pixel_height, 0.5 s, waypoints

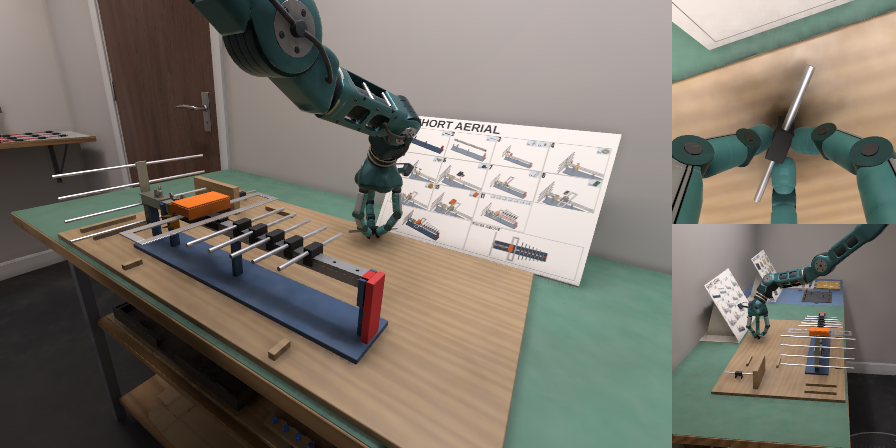R 96 275 659, 0 100 1, 17 1 -99, 16, tips 0 -17 153, 12 7 151, -14 8 151. Base. Camera 315, 2 38 93, 100 -5 0

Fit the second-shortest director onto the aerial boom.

R376211093501450497485t500512494i497496497m507492496 B500500500
